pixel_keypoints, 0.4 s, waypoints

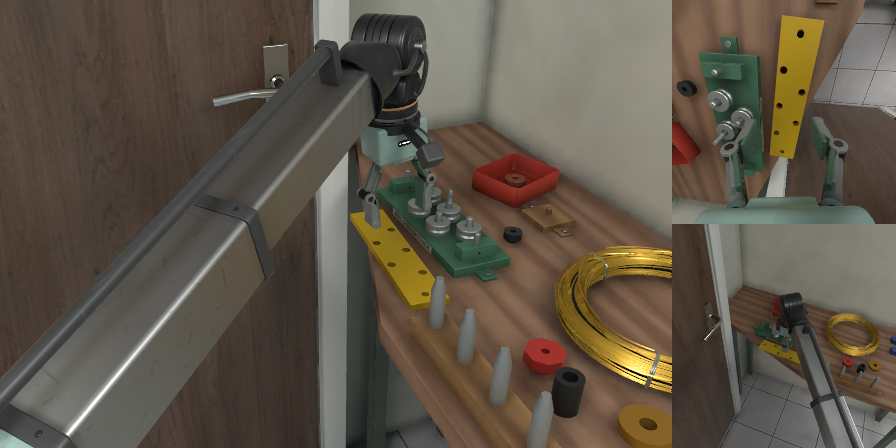R 84 -20 923, 10 85 53, -89 31 -33, 67. Base. Camera 519, 0 -87 -50

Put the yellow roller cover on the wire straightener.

R562366510588482501528495509
